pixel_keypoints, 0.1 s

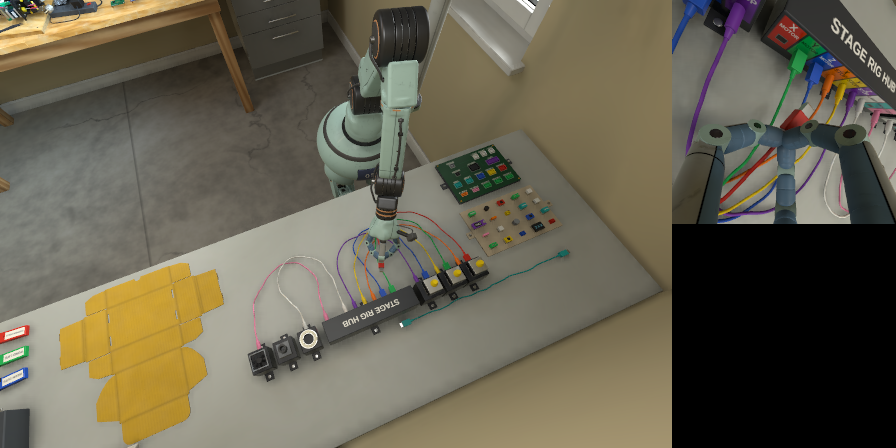R 139 108 998, -2 87 49, -94 15 -31, 0, tips 0 -8 133, 6 3 130, -7 6 134. Base. Camera 1019, -4 -44 -90

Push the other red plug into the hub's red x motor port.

R551509500556557502547561497t500518485i481489482m522485476 B500500500
